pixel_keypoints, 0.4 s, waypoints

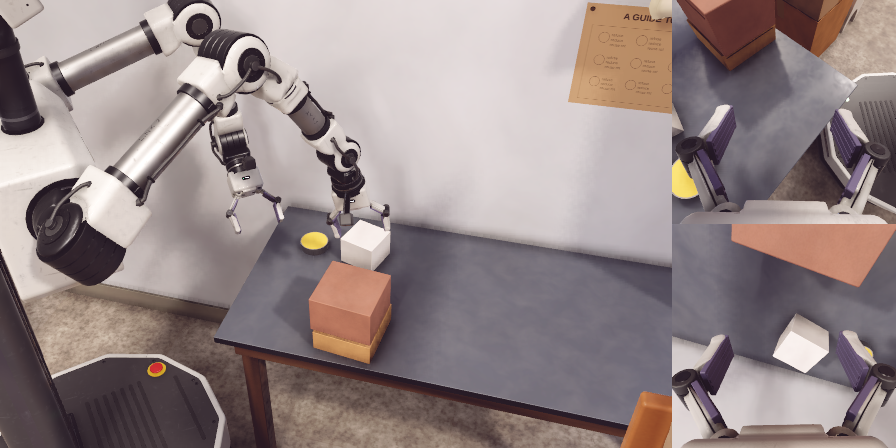R 58 15 1542, 24 72 65, -97 14 20, 95. L -173 4 1623, 33 92 -21, -92 27 -29, 89. Camera 1170, -2 -78 -62

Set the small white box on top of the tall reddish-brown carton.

R513446560547501559501489572 L387420505379501504427482505
